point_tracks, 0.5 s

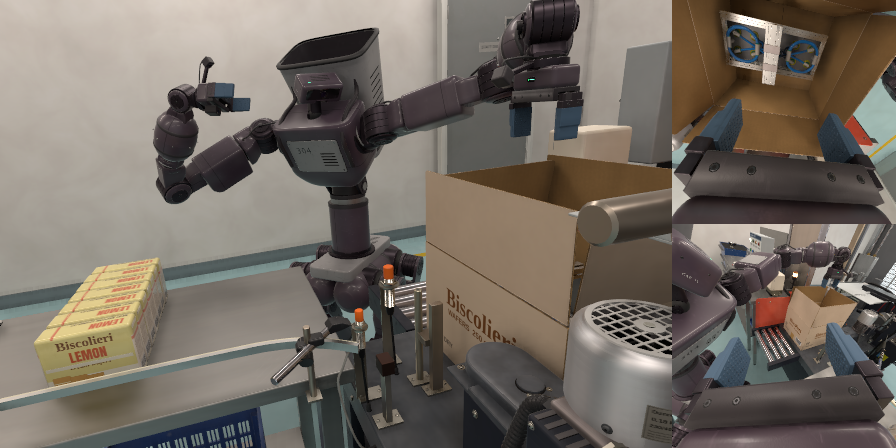R -279 -360 1118, 98 6 -21, -21 -6 -98, 94. L 360 -163 685, 9 95 29, -26 -26 93, 94. Camera 433, -8 -95 -29
0: (199.1, 97.2, 1.143)
1: (245.7, 104.0, 1.174)
2: (227.7, 89.1, 1.063)
10: (545.3, 56.0, 0.651)
11: (518.0, 128.9, 0.738)
12: (567.3, 131.2, 0.632)

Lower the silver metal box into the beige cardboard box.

0: (199.0, 97.2, 1.143)
1: (245.6, 104.1, 1.174)
2: (227.6, 89.1, 1.062)
10: (536.1, 40.1, 0.664)
11: (510.1, 113.4, 0.752)
12: (557.4, 113.2, 0.646)
